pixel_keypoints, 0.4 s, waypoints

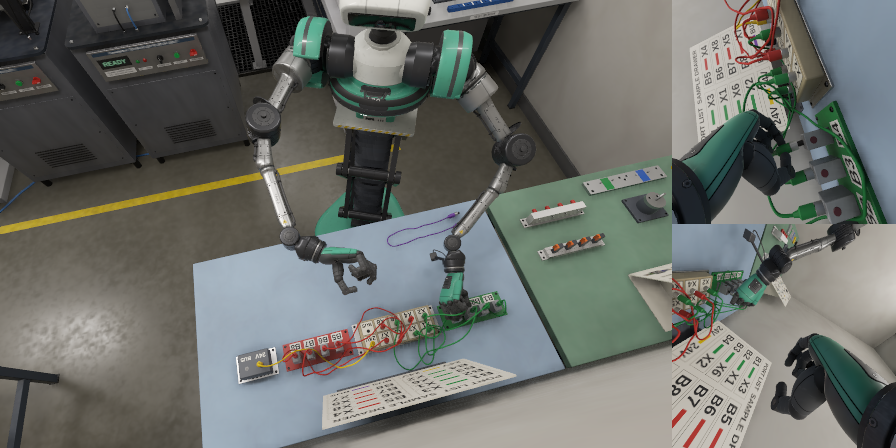R 70 161 885, 47 84 -27, 88 -43 20, 15, tips 17 26 107, 17 68 108, 6 43 74, -10 40 66, -21 39 59. L 386 278 1080, 60 80 8, 73 -58 36, 3, tips 18 -34 106, 18 -58 109, 7 -45 62, -10 -43 56, -22 -42 51. Base. Camera 2021, -3 -47 -88

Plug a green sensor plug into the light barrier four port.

R504534500i500500500r500500500l500500500 L603589504627633502624638505t501494497i501508496m500501501r500500500l500500500
